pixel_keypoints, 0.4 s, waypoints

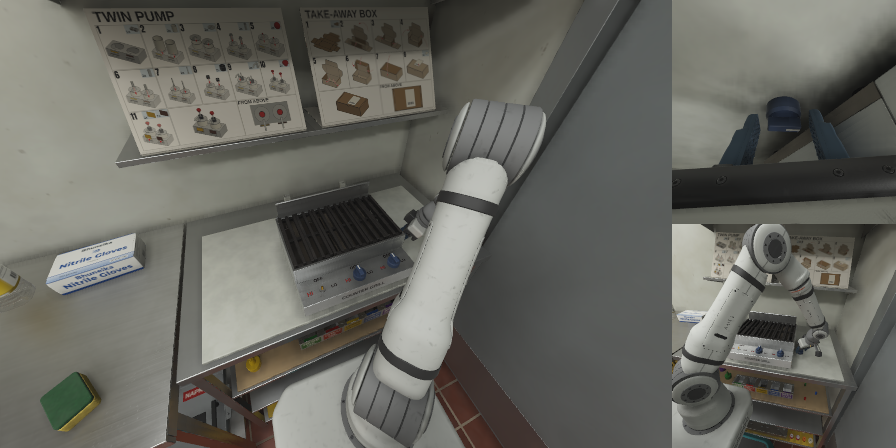R 227 41 835, -42 45 79, -55 57 -61, 50. Base. Camera 1542, 0 -73 -68

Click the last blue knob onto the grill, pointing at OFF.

R584496513563515497559522526 B500500500
